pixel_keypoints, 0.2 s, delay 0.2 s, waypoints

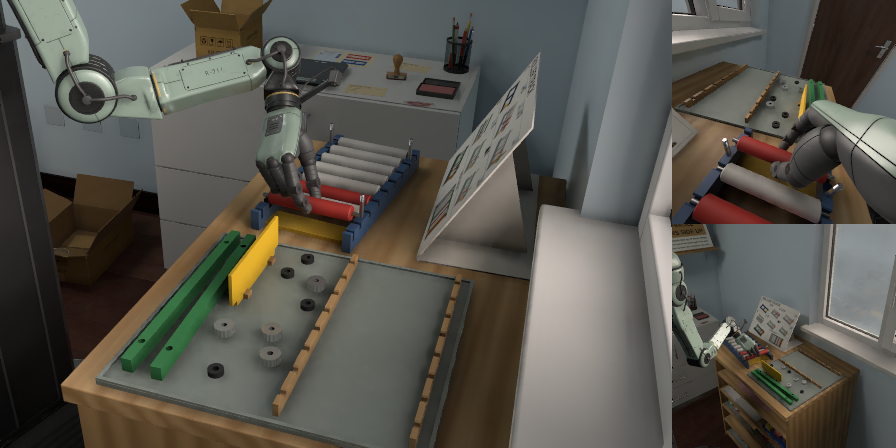R -48 -43 1298, 36 88 31, -38 44 -81, 10, tips 21 35 148, 21 76 150, 8 54 76, -14 52 67. Base. Camera 668, 4 -87 -49

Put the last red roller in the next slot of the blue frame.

R447379505474468501470474508t503518495i502483495m500499501r500500500 B500500500
